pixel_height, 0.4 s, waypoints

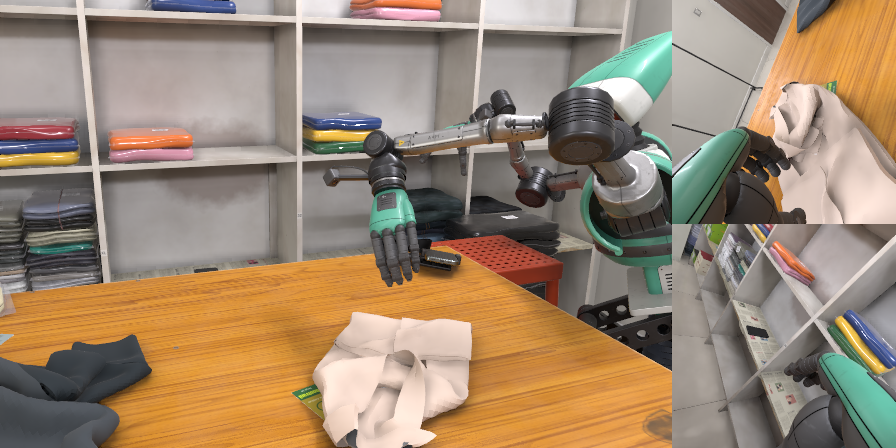R 297 280 1606, -18 98 9, -89 -21 40, 96, tips 15 -12 123, 21 106 124, 4 106 125, -13 107 122, -28 104 102. L 103 351 952, 26 97 -6, 19 1 98, 44, tips 15 -17 124, 21 -76 125, 4 -77 125, -13 -77 122, -27 -79 109. Camera 484, 0 27 96, 100 -1 0

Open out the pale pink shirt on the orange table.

R443164204500500501500 L394302094520502479491t500492499i500505500m500504500r500505500l500505500
